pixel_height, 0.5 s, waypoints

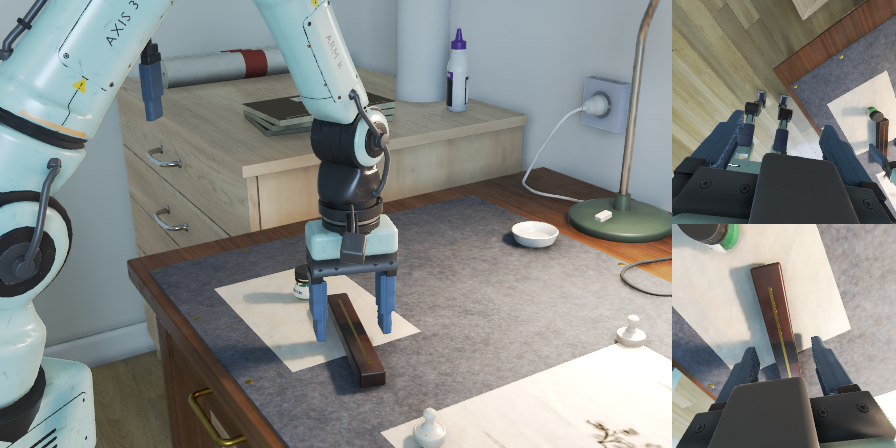R 7 438 789, -1 100 0, 98 1 20, 65. L -295 232 1015, 0 100 0, 96 0 -27, 94. Camera 464, -1 37 93, 100 3 0

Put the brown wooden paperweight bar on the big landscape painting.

R351328019500500500466 L117107233
